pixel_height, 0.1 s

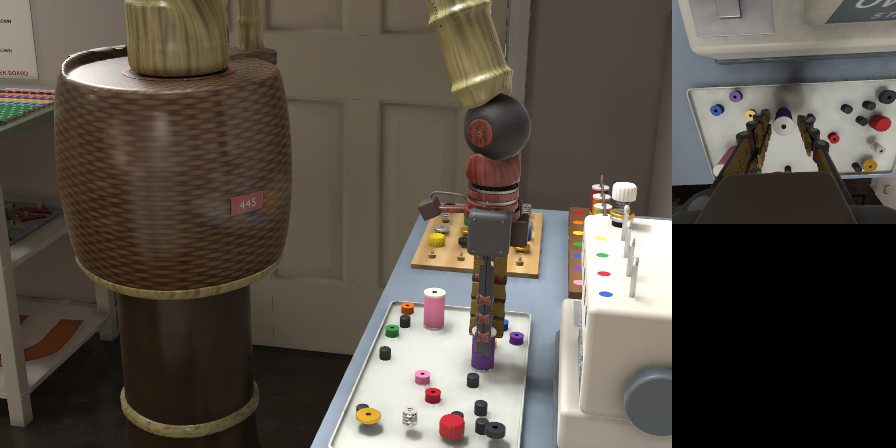R 195 549 1103, 0 100 -1, -24 -1 -97, 44. Base. Camera 608, 0 34 94, 100 1 0

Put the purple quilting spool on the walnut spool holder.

R483331056500500500487 B500500500
